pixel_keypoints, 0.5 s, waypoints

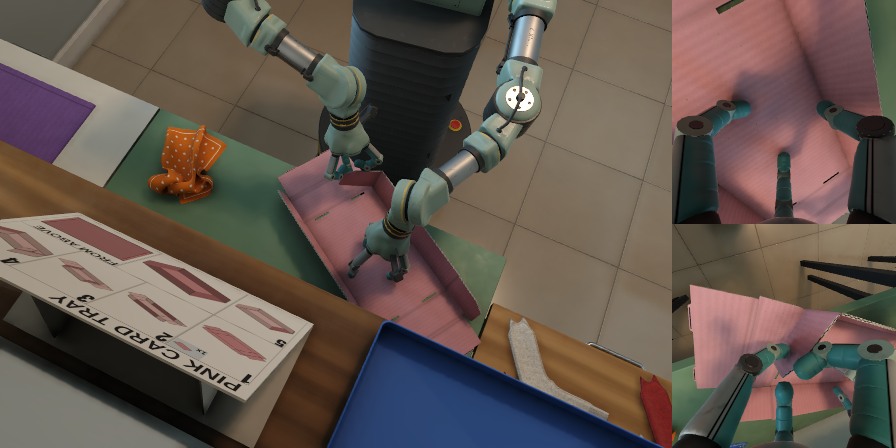R 32 -115 1284, 9 64 77, 35 70 -62, 10, tips 0 0 147, 17 10 108, -17 10 108. L 75 85 1232, -29 53 80, -78 36 -52, 84, tips 0 50 147, 43 -25 146, -43 -25 146. Base. Camera 1191, 3 -39 -92

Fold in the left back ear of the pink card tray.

R517388487519441486522452489t500500500i500500500m500500500 L553520514512577510552544516t500501500i508491501m491492501 B500500500
